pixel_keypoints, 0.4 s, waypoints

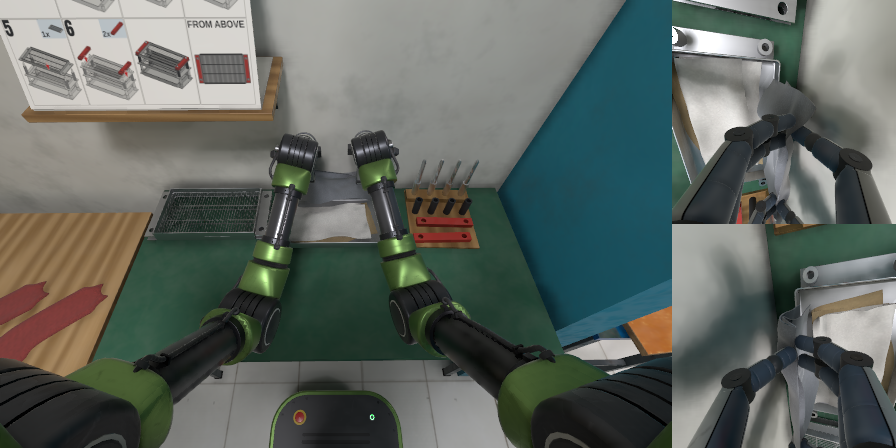R 77 -155 878, 1 31 95, 0 95 -31, 0, tips 0 5 142, 12 20 146, -12 21 146. L -79 -145 861, 0 31 95, 0 -95 31, 0, tips 0 16 143, 12 4 144, -12 -2 142. Base. Head 0 55. Camera 1573, 0 -57 -82

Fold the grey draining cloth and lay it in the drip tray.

R528387500t500515491i500484494m500487495 L468390500t500484493i500513494m500506497 B500500500
